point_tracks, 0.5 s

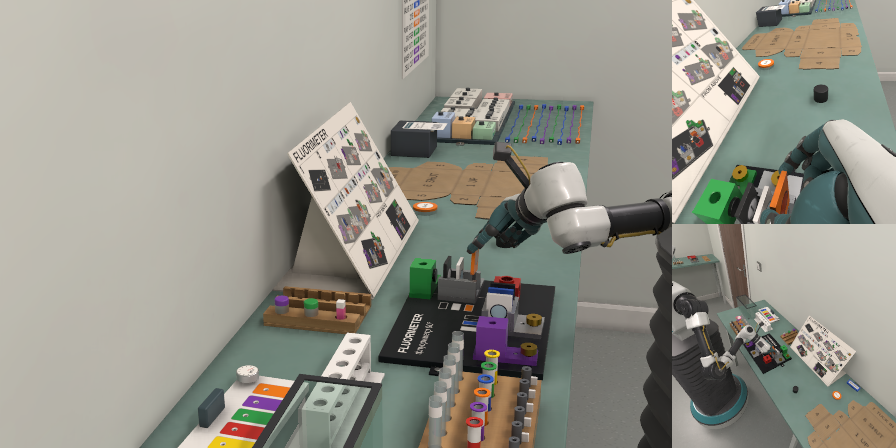R 244 31 1578, -62 64 45, 35 -28 89, 22, tips 15 21 124, 15 71 125, 7 44 63, -10 42 56, -22 41 51. Base. Camera 670, -3 -94 -34
0: (526.3, 195.5, 1.524)
1: (473.7, 244.7, 1.559)
2: (478.9, 237.4, 1.596)
3: (0.015, 0.021, 0.124)
4: (0.015, 0.071, 0.125)
5: (0.007, 0.044, 0.063)
6: (-0.010, 0.042, 0.056)
7: (-0.022, 0.041, 0.051)
base: (0.000, 0.000, 0.000)

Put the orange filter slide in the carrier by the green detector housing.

0: (522.7, 196.4, 1.528)
1: (472.0, 244.7, 1.570)
2: (475.2, 240.0, 1.593)
3: (0.016, 0.033, 0.122)
4: (0.016, 0.061, 0.123)
5: (0.007, 0.045, 0.063)
6: (-0.011, 0.042, 0.056)
7: (-0.021, 0.041, 0.051)
